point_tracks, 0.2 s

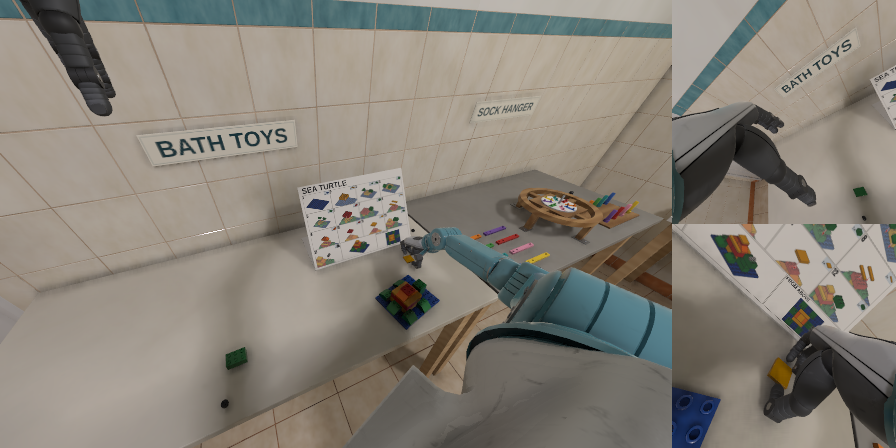R 280 137 861, 1 78 62, -32 -59 74, 26, tips 16 18 107, 16 75 107, 6 43 75. L -246 -135 231, 0 79 62, 63 48 -61, 96, tips 15 12 123, 21 -106 124, 4 -106 125. Base. Camera 634, 0 -79 -62
0: (414.6, 235.4, 0.786)
1: (411.3, 263.1, 0.844)
2: (404.5, 254.6, 0.878)
3: (0.016, 0.018, 0.107)
4: (0.016, 0.075, 0.107)
5: (0.006, 0.043, 0.075)
10: (-15.4, -104.1, 0.157)
11: (95.7, 99.9, 0.196)
12: (97.6, 86.1, 0.267)
13: (0.015, 0.012, 0.123)
14: (0.021, -0.106, 0.124)
15: (0.004, -0.106, 0.125)
base: (0.000, 0.000, 0.000)

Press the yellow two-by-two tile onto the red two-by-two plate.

0: (414.5, 235.9, 0.787)
1: (411.3, 263.6, 0.844)
2: (404.5, 255.2, 0.878)
3: (0.017, 0.020, 0.106)
4: (0.016, 0.075, 0.108)
5: (0.006, 0.043, 0.074)
10: (-14.0, -103.1, 0.158)
11: (96.4, 100.1, 0.197)
12: (98.1, 86.3, 0.267)
